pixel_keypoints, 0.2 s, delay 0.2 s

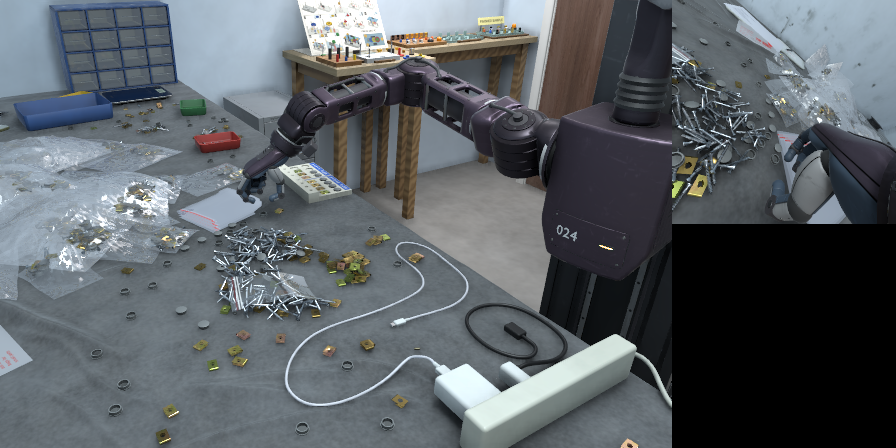R -147 -42 1105, 0 89 46, -98 9 -17, 15, tips 14 20 91, 14 59 92, 5 37 62, -8 34 55, -18 33 50. Base. Camera 512, 1 -89 -45

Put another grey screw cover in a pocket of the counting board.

R395411406409502410392503411t500500500i500500500m500500500r500500500l500500500 B500500500
